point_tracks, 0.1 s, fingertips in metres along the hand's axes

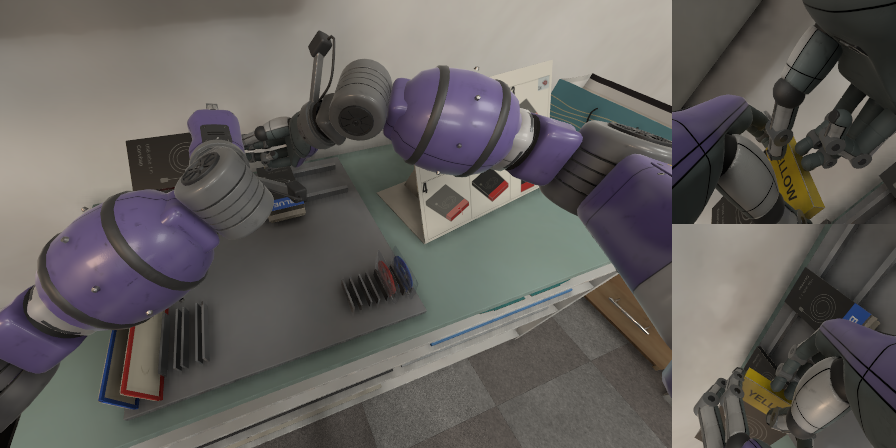R -155 -125 443, -98 18 7, 8 2 100, 16, tips 15 31 124, 24 62 125, 6 62 125, -10 40 66. L -188 -116 453, -39 9 92, 17 98 -3, 81, tips 14 -1 125, 23 -97 126, 6 -96 125, -10 -43 55. Base. Head -19 49. Camera 488, 0 -65 -76
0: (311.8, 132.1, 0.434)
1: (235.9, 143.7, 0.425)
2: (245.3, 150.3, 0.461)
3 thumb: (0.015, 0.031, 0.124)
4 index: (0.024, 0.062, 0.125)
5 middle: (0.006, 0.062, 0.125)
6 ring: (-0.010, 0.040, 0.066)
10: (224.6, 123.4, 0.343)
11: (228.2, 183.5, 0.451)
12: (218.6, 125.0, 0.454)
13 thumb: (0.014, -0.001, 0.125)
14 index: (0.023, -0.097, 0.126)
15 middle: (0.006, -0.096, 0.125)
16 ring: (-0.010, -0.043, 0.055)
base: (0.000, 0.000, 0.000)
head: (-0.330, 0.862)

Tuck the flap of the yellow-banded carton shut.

0: (314.2, 132.4, 0.437)
1: (237.1, 142.5, 0.421)
2: (249.2, 151.5, 0.469)
3 thumb: (0.015, 0.026, 0.124)
4 index: (0.024, 0.069, 0.125)
5 middle: (0.006, 0.070, 0.125)
6 ring: (-0.010, 0.040, 0.065)
10: (225.1, 123.1, 0.342)
11: (228.0, 179.0, 0.451)
12: (219.9, 129.1, 0.453)
13 thumb: (0.017, -0.031, 0.124)
14 index: (0.024, -0.084, 0.127)
15 middle: (0.005, -0.080, 0.124)
